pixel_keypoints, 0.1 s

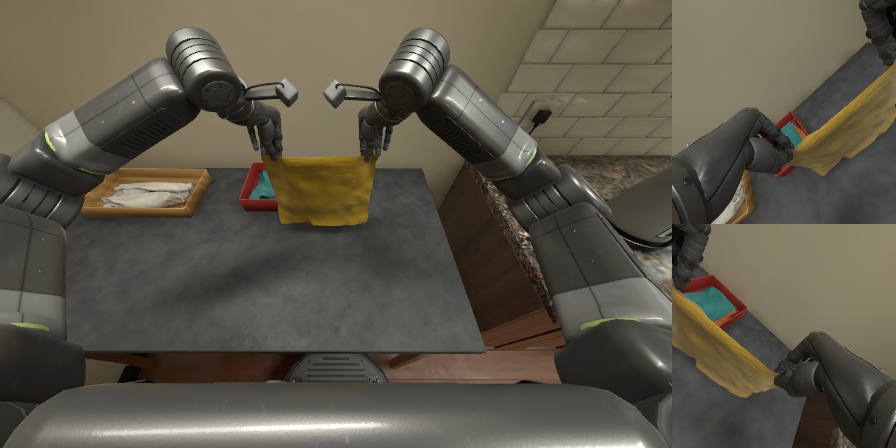R 70 -159 509, 0 60 80, -16 -79 60, 0, tips 15 38 125, 20 51 126, 5 51 126, -12 47 122, -28 49 109. L -139 -160 511, 1 61 79, -16 78 -60, 0, tips 14 -39 124, 22 -50 126, 5 -50 125, -12 -47 122, -28 -49 109. Base. Head 0 53. Camera 593, 0 -60 -80

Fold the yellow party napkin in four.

R535302489529390491527382491t505538480i499478490m500490494r500500500l500500500 L422301489435391488439381496t505465482i497519491m500510495r500500500l500499500 B500500500
